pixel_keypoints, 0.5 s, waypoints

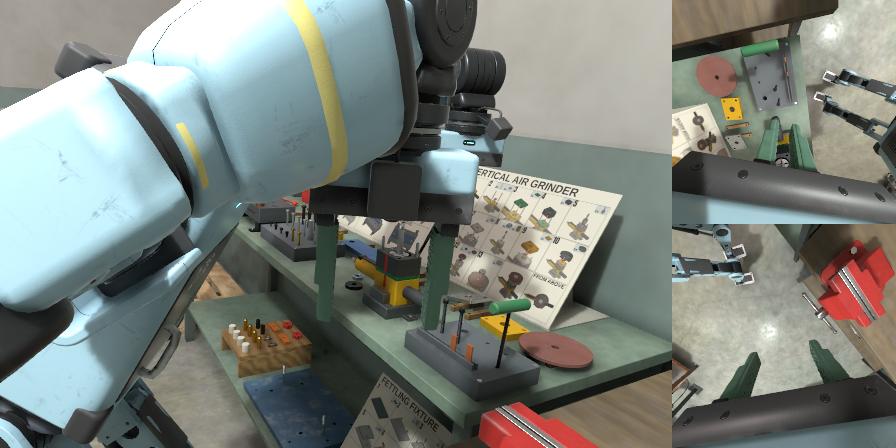R 32 62 380, -7 97 23, 100 8 -2, 68. L 189 -24 798, -8 97 24, -99 -5 -10, 16. Base. Camera 407, 7 -97 -24

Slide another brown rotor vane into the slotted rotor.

R556383500483613500598627500 L638455444618574436637571454 B500500500
